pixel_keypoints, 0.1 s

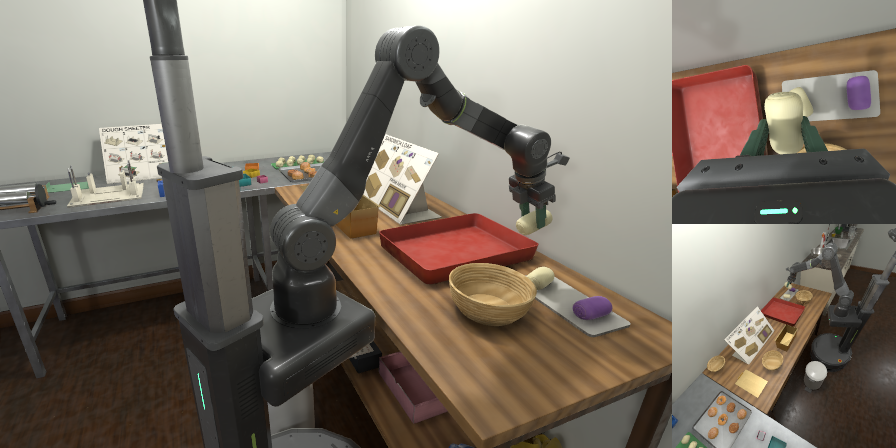R 522 -14 1072, 32 77 55, 32 46 -83, 45. Base. Camera 615, -1 -92 -39

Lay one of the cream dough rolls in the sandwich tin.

R674414512674459510689473517
